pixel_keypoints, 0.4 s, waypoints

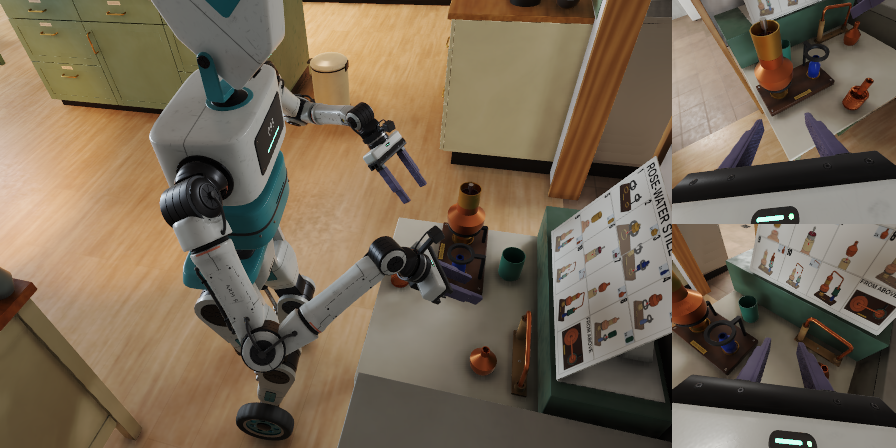R 302 146 1091, 78 32 54, 21 68 -70, 48. L 222 -96 1381, 60 78 16, -62 58 -52, 76. Base. Camera 1050, -8 -71 -70

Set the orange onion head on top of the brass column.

R599649468633654463642695460 L552398500 B500500500
